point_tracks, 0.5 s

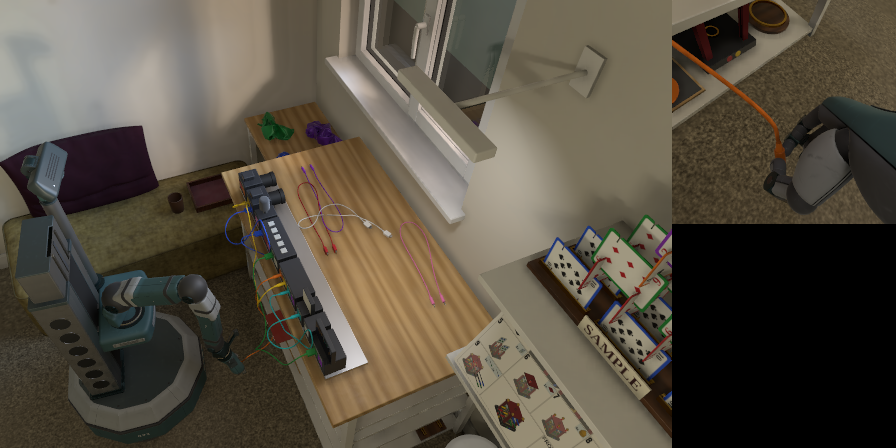R -409 592 2235, -5 23 97, 54 82 -16, 0, tips 20 35 108, 19 56 108, 7 45 63. Base. Camera 2351, 4 -66 -75
0: (234.6, 363.7, 2.118)
1: (237.1, 360.7, 2.237)
2: (239.5, 364.9, 2.233)
3: (0.020, 0.035, 0.108)
4: (0.019, 0.056, 0.108)
5: (0.007, 0.045, 0.063)
base: (0.000, 0.000, 0.000)

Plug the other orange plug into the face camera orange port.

0: (233.7, 359.5, 2.091)
1: (236.2, 356.7, 2.209)
2: (238.7, 360.8, 2.206)
3: (0.022, 0.058, 0.092)
4: (0.023, 0.037, 0.093)
5: (0.007, 0.045, 0.064)
